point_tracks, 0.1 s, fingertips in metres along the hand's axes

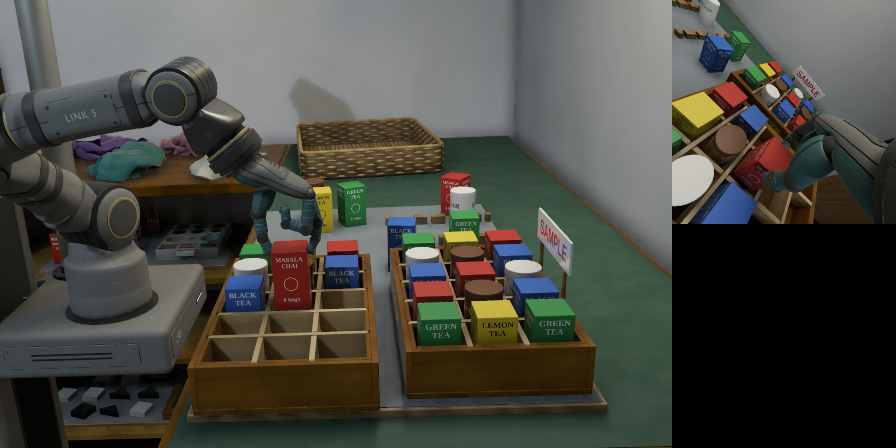R -55 26 817, 4 95 31, 100 -3 -3, 24, tips 12 14 105, 12 64 105, 5 38 54. Base. Camera 415, -4 -95 -31
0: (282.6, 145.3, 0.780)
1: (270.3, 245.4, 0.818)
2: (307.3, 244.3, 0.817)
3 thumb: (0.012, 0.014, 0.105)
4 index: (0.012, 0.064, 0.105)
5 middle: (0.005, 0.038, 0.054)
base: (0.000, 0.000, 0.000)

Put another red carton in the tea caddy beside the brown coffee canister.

0: (285.6, 168.9, 0.787)
1: (278.7, 266.5, 0.826)
2: (302.5, 266.1, 0.825)
3 thumb: (0.013, 0.021, 0.104)
4 index: (0.013, 0.057, 0.104)
